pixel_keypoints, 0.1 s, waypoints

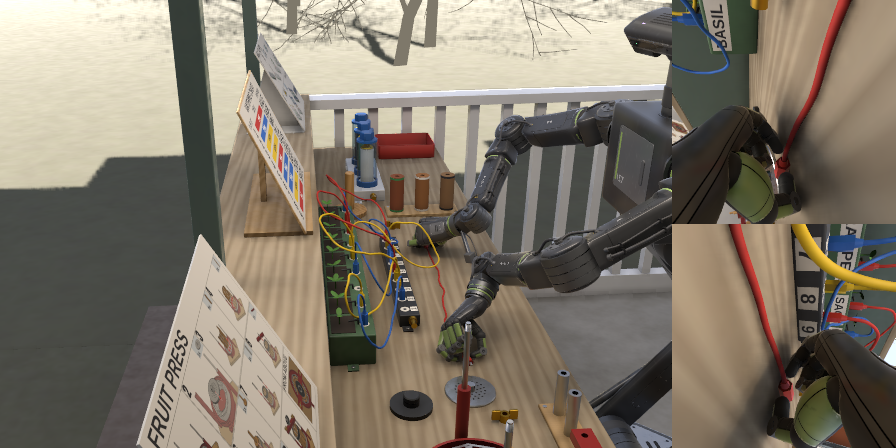R 257 64 2068, -4 32 95, -100 2 -5, 12, tips 16 28 106, 17 67 107, 6 44 74, -10 40 67, -21 39 59. L 279 295 1532, 18 90 -39, 97 -10 21, 12, tips 16 -28 106, 17 -67 107, 6 -43 74, -10 -40 66, -21 -39 60. Base. Camera 886, -2 -92 -40

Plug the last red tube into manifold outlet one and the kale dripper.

R594514501592533501584534501t501504501i500496501m500500500r501500501l501500500 L615628502635706501624709502t501496501i500504501m500500500r500500500l501500499 B500500500
